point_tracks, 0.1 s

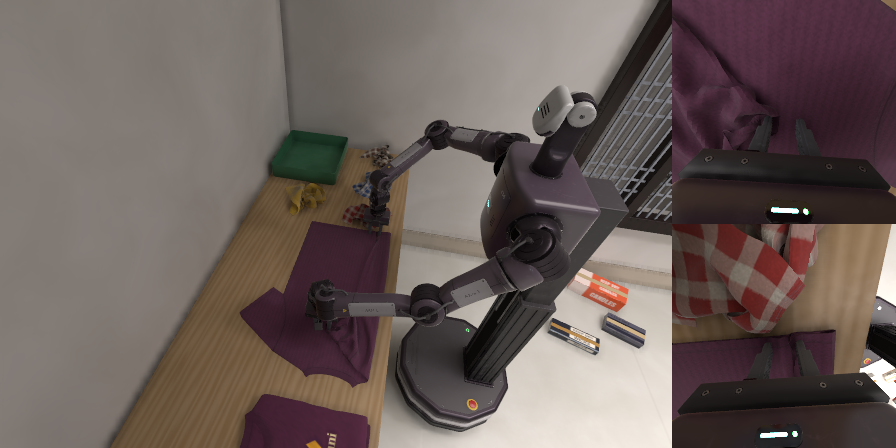R 175 36 1565, -2 71 70, 98 16 -13, 33. L -47 360 1235, -2 71 70, -98 -16 13, 33. Base. Camera 1145, 2 -71 -70
0: (376.6, 211.5, 1.481)
1: (367.9, 230.0, 1.569)
2: (379.5, 232.0, 1.562)
10: (321.5, 305.4, 1.150)
11: (314.7, 322.2, 1.238)
12: (329.2, 325.1, 1.231)
base: (0.000, 0.000, 0.000)

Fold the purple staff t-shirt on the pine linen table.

0: (373.5, 211.3, 1.483)
1: (365.0, 229.8, 1.571)
2: (376.6, 231.7, 1.564)
10: (317.6, 304.6, 1.153)
11: (311.0, 321.4, 1.240)
12: (325.4, 324.3, 1.233)
